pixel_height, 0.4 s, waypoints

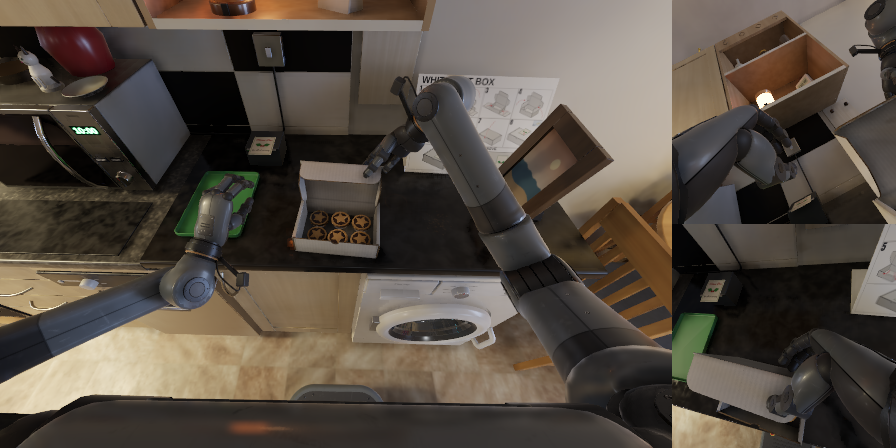R 78 397 470, -65 66 -39, 10 57 81, 49, tips 17 14 123, 27 79 124, 6 80 124, -13 40 67. L -199 398 393, 28 34 90, -3 94 -34, 24, tips 17 -27 123, 25 -67 125, 6 -67 125, -13 -41 66. Base. Head 1 52. Camera 589, 0 79 61, 100 0 0

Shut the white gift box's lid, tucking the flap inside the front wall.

R366174188513496492485t500507500i500497500m500497500r500500500 L246193191500500500500t500501500i500500500m500499500r500500500 B500500500
